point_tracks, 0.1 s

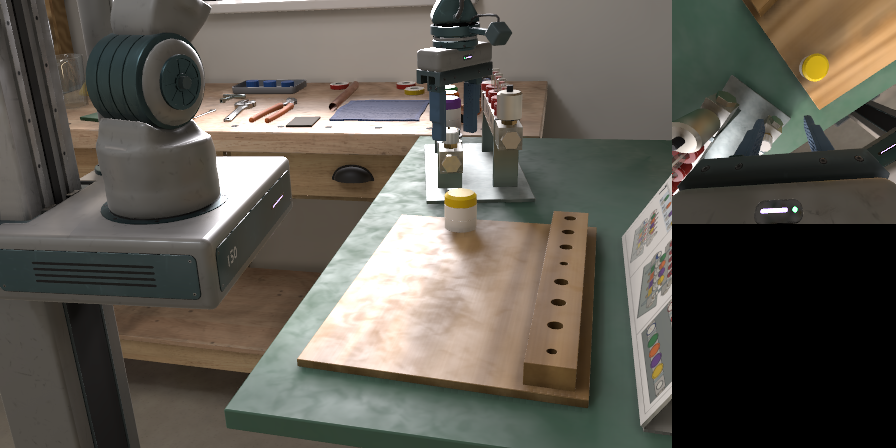R 178 -143 1072, 6 93 37, -79 27 -55, 56. Base. Camera 397, -6 -93 -36
0: (454.1, 45.5, 1.029)
1: (471.3, 122.5, 1.093)
2: (435.9, 132.4, 1.051)
base: (0.000, 0.000, 0.000)

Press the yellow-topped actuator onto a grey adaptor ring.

0: (456.4, 66.2, 0.990)
1: (472.8, 144.5, 1.057)
2: (439.0, 156.3, 1.011)
